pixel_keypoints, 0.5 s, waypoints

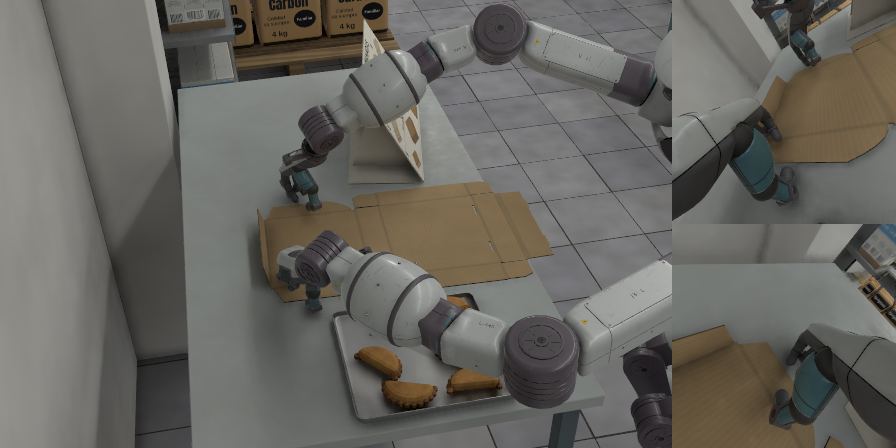R -79 -45 2058, 16 87 46, -56 -30 77, 30, tips 24 23 134, 24 93 135, 9 54 93. L -78 152 1791, -4 73 68, 57 58 -59, 32, tips 24 -22 137, 24 -95 138, 8 -54 93. Base. Camera 1195, -5 -80 -60

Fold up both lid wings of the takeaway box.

R459410496473481494462472497t500500500i500501500m500500500 L462541507468610508457590506t500500499m500500500 B500500500
